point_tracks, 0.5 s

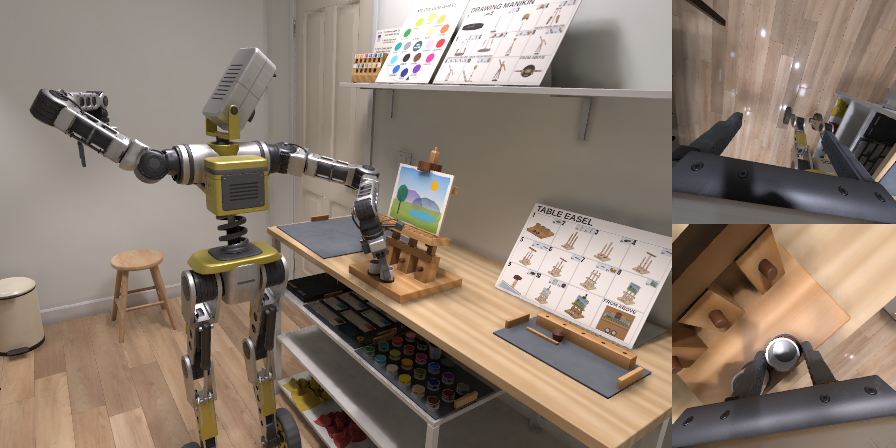R 154 144 1421, 32 90 29, 4 30 -95, 49. L -816 -217 1608, -3 96 29, 84 -14 53, 110. Base. Camera 612, 3 -96 -29
0: (373.1, 234.9, 1.386)
1: (383.1, 265.2, 1.454)
2: (386.3, 274.0, 1.388)
10: (98.1, 126.2, 1.573)
11: (122.3, 159.9, 1.642)
12: (81.3, 162.3, 1.573)
base: (0.000, 0.000, 0.000)

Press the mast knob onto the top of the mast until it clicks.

0: (373.7, 228.9, 1.378)
1: (383.7, 259.6, 1.446)
2: (386.9, 268.2, 1.380)
